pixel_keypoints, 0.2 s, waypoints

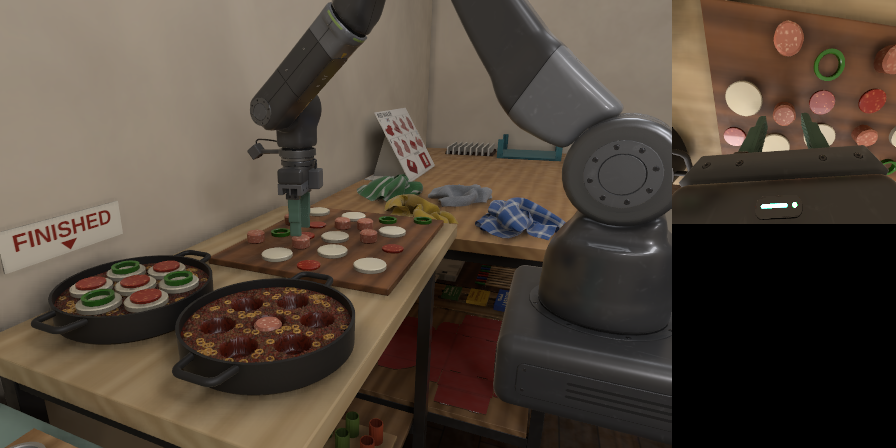R -70 3 898, 1 96 29, 22 -28 93, 49. Base. Camera 320, -1 -96 -29

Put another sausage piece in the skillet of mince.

R461420504459515507469502500 B500500500
